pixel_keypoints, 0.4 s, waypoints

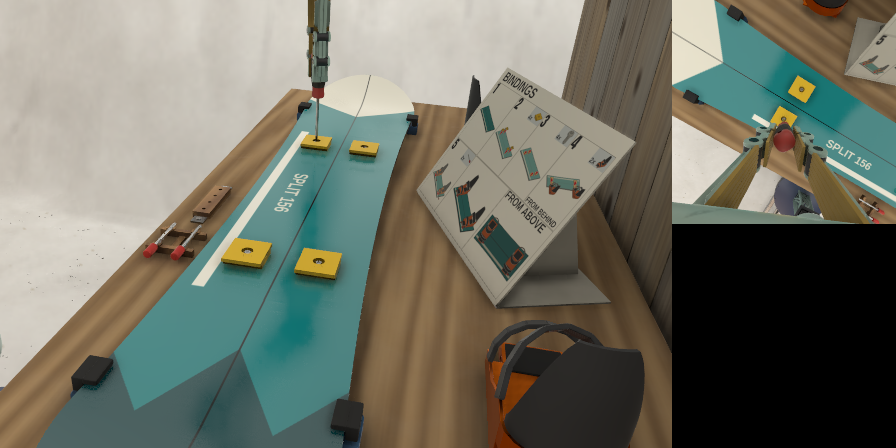R -39 -333 1315, -3 89 46, 23 45 -86, 32. Base. Camera 483, 7 -89 -46

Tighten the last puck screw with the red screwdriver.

R482180505485265500477271506 B500500500
